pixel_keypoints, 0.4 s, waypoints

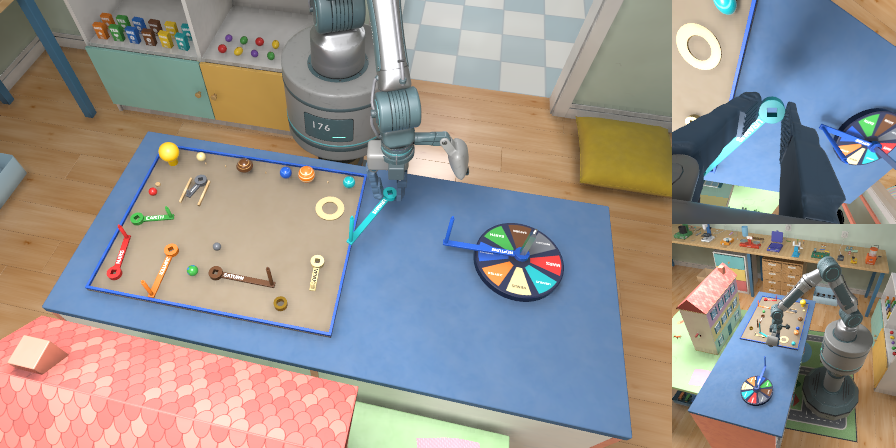R 136 -70 1098, 10 56 83, 99 3 -14, 30. Base. Camera 1009, -1 -56 -83

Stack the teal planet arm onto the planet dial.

R625410453610467455626457465 B500500500
